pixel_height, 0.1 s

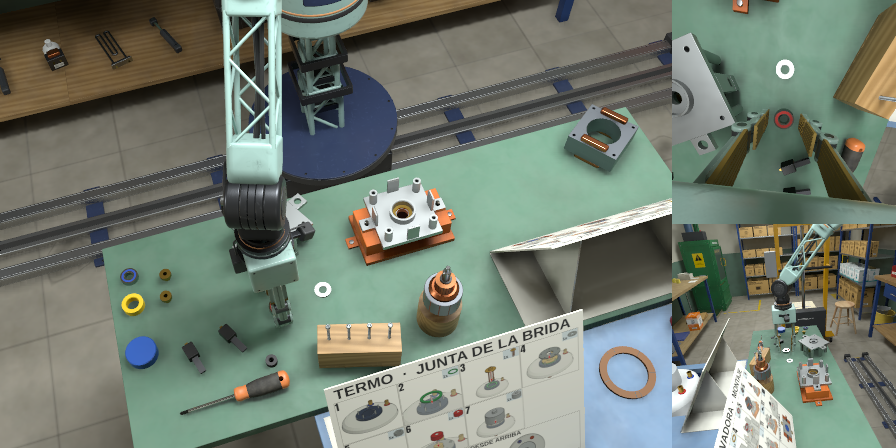R -148 1256 619, 0 100 0, 30 -1 -95, 60. Base. Camera 1286, -2 85 53, 100 3 0

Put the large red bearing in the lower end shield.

R277300030500500500474 B500500500
